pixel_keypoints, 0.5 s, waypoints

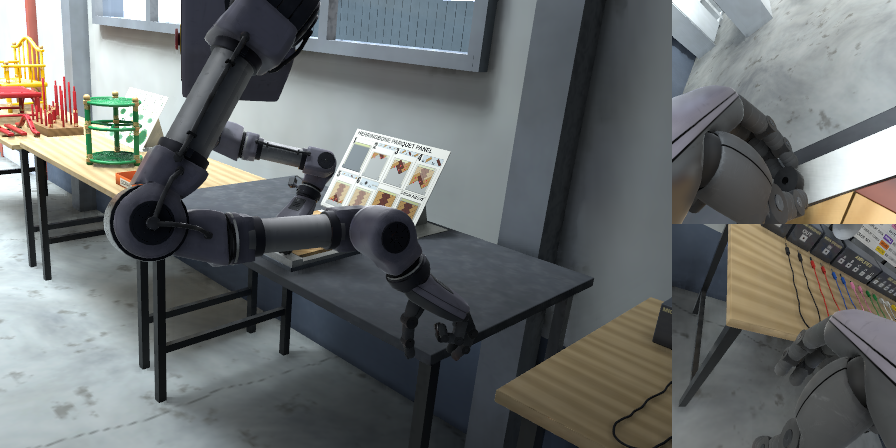R 150 194 967, -7 95 30, 97 0 23, 56, tips 15 11 124, 24 82 125, 5 82 125, -11 40 66, -27 38 59. L -129 61 1625, -7 95 30, 57 -20 80, 18, tips 16 -29 124, 22 -62 125, 5 -62 125, -12 -43 55, -28 -40 51. Base. Camera 613, 7 -95 -30

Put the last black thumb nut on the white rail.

R605578499574687500616683499t500500500i500500500m500499500r500500500l500500500 L452469498451530503449539495t500501500i500499500m500499500r500501501l500500500 B499500500
